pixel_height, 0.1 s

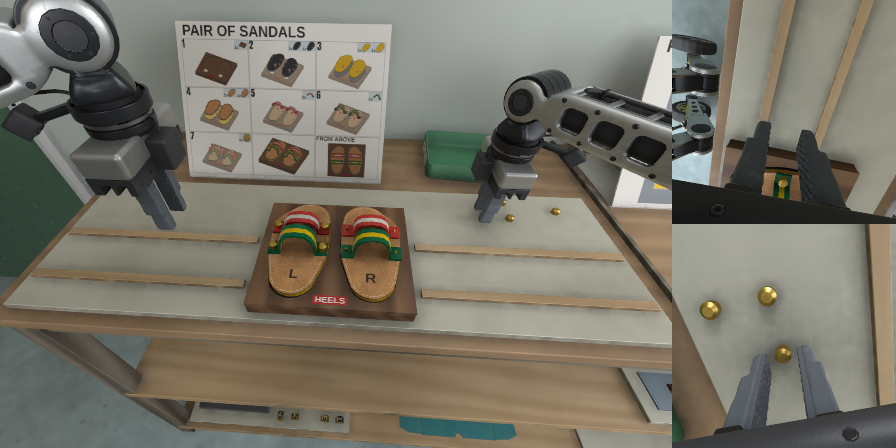R 271 391 413, 0 100 -1, -7 -1 -100, 24. L -215 278 291, 0 100 0, 5 0 100, 24. Base. Head 3 46. Camera 424, 0 72 69, 100 0 0

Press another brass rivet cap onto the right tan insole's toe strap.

R482212027500500500500 L169210147 B500500500 E499500
